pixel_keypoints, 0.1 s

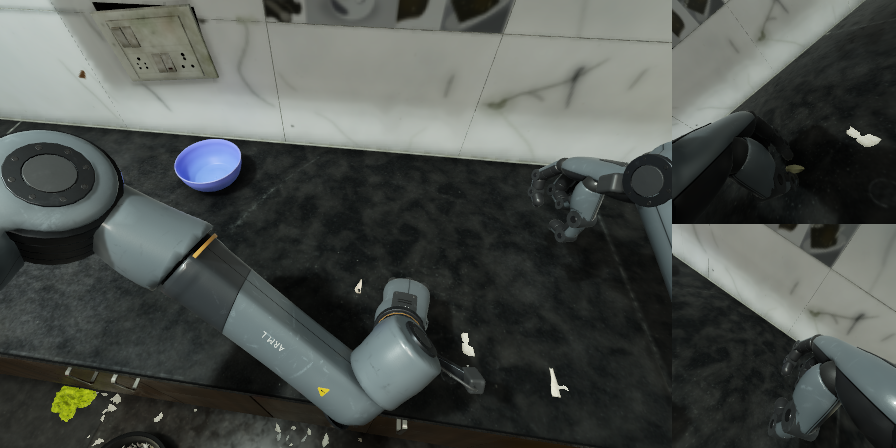R 309 -10 496, -14 62 77, 4 -77 63, 17, tips 17 23 107, 26 70 109, 6 44 75, -13 40 67. L 122 162 571, 8 53 84, -24 83 -50, 8, tips 17 -29 124, 25 -63 125, 6 -44 75, -13 -41 67. Camera 584, -1 -60 -80

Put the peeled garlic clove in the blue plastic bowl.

R769393500711501503703476497t500500500i500501500m500500500r500500500 L578605506568656503570628507t500500500i500500500m500500500r500500500
